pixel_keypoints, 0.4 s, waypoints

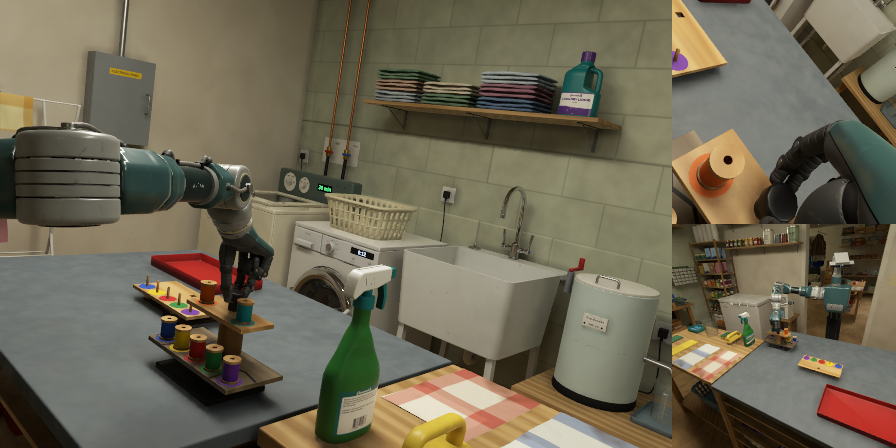R -180 121 1014, -15 98 15, 37 -8 93, 26, tips 16 26 124, 23 67 125, 6 68 125, -10 41 57, -22 40 52. Base. Camera 454, 15 -98 -15

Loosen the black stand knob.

R408501500402603506399596493t499513497i500496499m500495498r500501499l500500500 B500500500
